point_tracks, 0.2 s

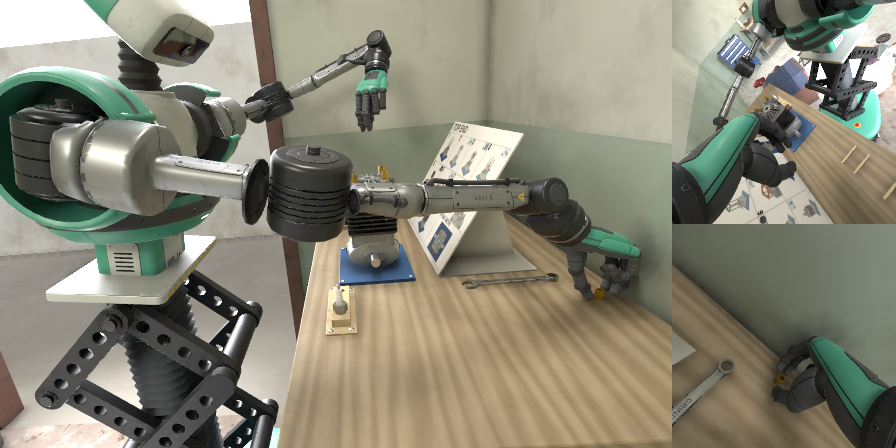R 430 106 627, 25 91 32, 96 -28 5, 23, tips 14 28 124, 24 66 125, 6 67 125, -10 40 66, -21 39 60. L 83 -256 993, 9 95 30, 34 -31 89, 20, tips 15 -30 124, 24 -65 126, 7 -64 125, -10 -40 66, -21 -39 59. Base. Camera 347, -9 -95 -30
0: (595.6, 220.9, 0.589)
1: (585.6, 291.9, 0.626)
2: (610.0, 284.3, 0.629)
3: (0.014, 0.028, 0.124)
4: (0.024, 0.066, 0.125)
5: (0.006, 0.067, 0.125)
6: (-0.010, 0.040, 0.066)
7: (-0.021, 0.039, 0.060)
10: (363.9, 74.7, 0.957)
11: (369.0, 123.5, 1.011)
12: (364.9, 124.8, 0.975)
13: (0.015, -0.030, 0.124)
14: (0.024, -0.065, 0.126)
15: (0.007, -0.064, 0.125)
16: (-0.010, -0.040, 0.066)
17: (-0.021, -0.039, 0.059)
base: (0.000, 0.000, 0.000)

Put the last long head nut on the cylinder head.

0: (595.4, 221.2, 0.589)
1: (584.9, 292.4, 0.626)
2: (610.4, 284.4, 0.629)
3: (0.016, 0.027, 0.125)
10: (363.9, 74.6, 0.957)
11: (369.0, 123.4, 1.011)
12: (364.9, 124.7, 0.975)
13: (0.015, -0.030, 0.125)
